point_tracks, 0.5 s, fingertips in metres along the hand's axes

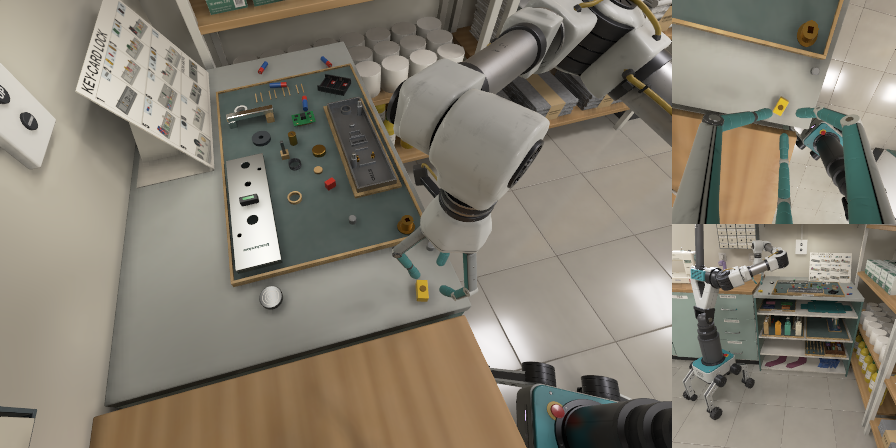R 162 83 550, 7 53 84, 99 2 -10, 42, tips 0 -27 200, 24 14 200, -24 14 200. Base. Camera 1466, -7 -53 -84
0: (448.3, 237.1, 0.448)
1: (413.7, 272.5, 0.553)
2: (452.1, 273.7, 0.547)
3 thumb: (0.000, -0.027, 0.200)
4 index: (0.024, 0.014, 0.200)
5 middle: (-0.024, 0.014, 0.200)
base: (0.000, 0.000, 0.000)

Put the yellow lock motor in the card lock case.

0: (442.5, 247.9, 0.475)
1: (410.5, 279.8, 0.579)
2: (447.2, 281.1, 0.573)
